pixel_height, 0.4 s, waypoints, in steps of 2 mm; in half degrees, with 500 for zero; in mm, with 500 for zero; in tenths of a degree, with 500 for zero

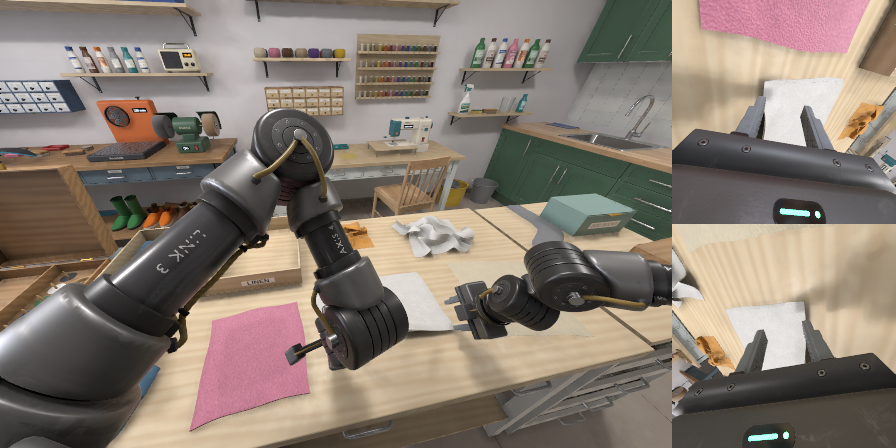R 304 516 340, -9 88 47, 16 47 -87, 50. L -6 516 283, -9 88 46, -16 -47 87, 50. Base. Camera 1447, 0 57 82, 100 0 0

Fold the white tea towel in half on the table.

R448312468491520506507 L334322468492521506507 B500500500
